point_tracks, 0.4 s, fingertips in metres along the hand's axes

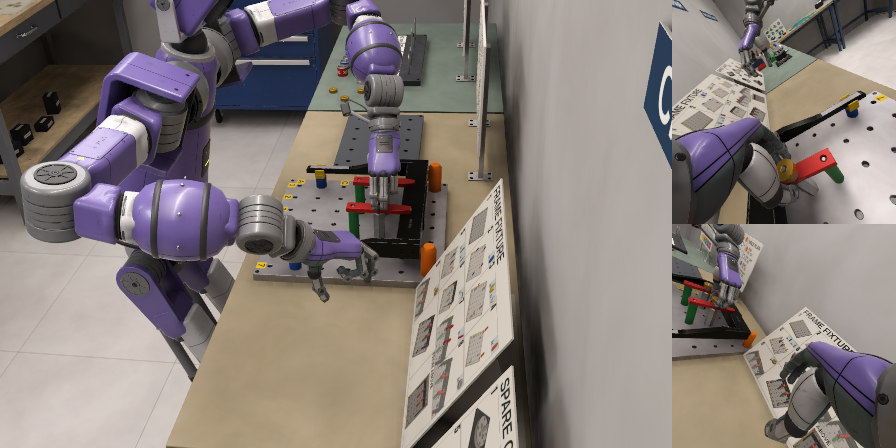R 14 99 1228, 21 77 60, 87 -43 25, 62, tips 15 8 124, 23 85 125, 6 85 126, -10 41 66. L 91 -54 1556, 6 82 56, 4 -57 82, 35, tips 15 -22 124, 24 -71 125, 7 -72 125, -10 -40 66. Base. Camera 924, -6 -83 -55
0: (328.2, 227.2, 1.155)
1: (322.1, 294.0, 1.217)
2: (364.8, 271.6, 1.238)
3 thumb: (0.015, 0.008, 0.124)
4 index: (0.023, 0.085, 0.125)
5 middle: (0.006, 0.085, 0.126)
6 ring: (-0.010, 0.041, 0.066)
10: (376.9, 146.7, 1.488)
11: (378.4, 190.3, 1.578)
12: (378.7, 204.3, 1.533)
13 thumb: (0.015, -0.022, 0.124)
14 index: (0.024, -0.071, 0.125)
15 middle: (0.007, -0.072, 0.125)
16 ring: (-0.010, -0.040, 0.066)
base: (0.000, 0.000, 0.000)

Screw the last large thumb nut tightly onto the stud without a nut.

0: (328.3, 226.9, 1.155)
1: (322.3, 293.7, 1.217)
2: (364.9, 271.4, 1.238)
10: (376.1, 145.8, 1.489)
11: (372.3, 190.5, 1.578)
12: (382.4, 203.0, 1.534)
13 thumb: (0.016, -0.021, 0.124)
